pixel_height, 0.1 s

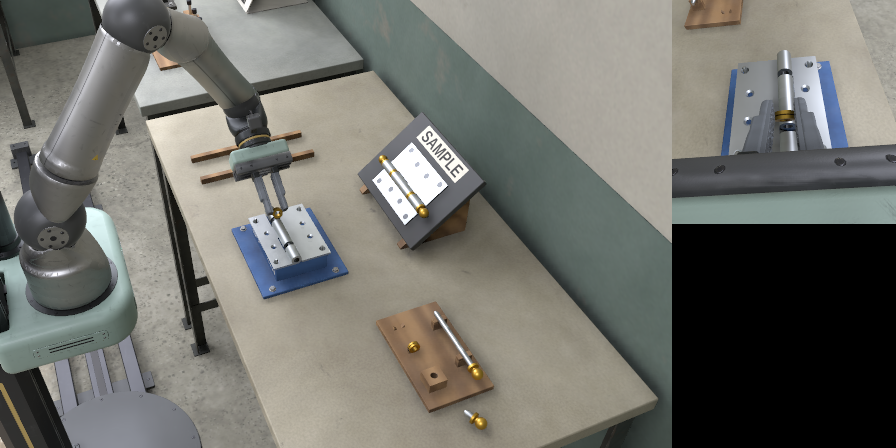R -108 946 1082, 33 55 -77, -92 0 -39, 19. Base. Camera 1037, 0 68 74, 100 -1 0

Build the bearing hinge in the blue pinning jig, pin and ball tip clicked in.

R273206087499500500482 B500500500
